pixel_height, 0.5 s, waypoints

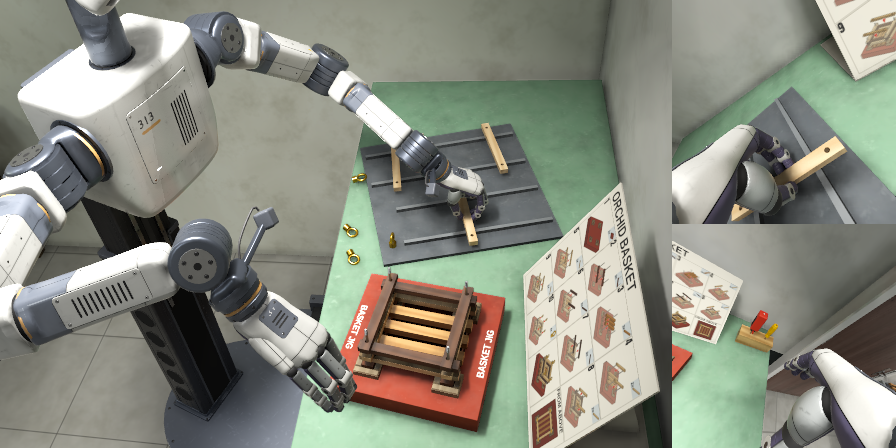R -132 770 511, 0 100 0, 87 0 -50, 96, tips 15 -12 123, 21 106 124, 4 106 125, -13 107 122, -28 104 102. L 161 1162 1167, 1 100 0, -100 1 -5, 14, tips 15 -33 124, 23 -62 125, 6 -62 125, -10 -41 58, -21 -41 52. Base. Camera 1198, -9 70 71, 99 12 0

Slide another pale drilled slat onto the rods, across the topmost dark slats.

R309369429 L463196119499527501486t502478492i499510497m500508496r499498498l500500500 B500500500
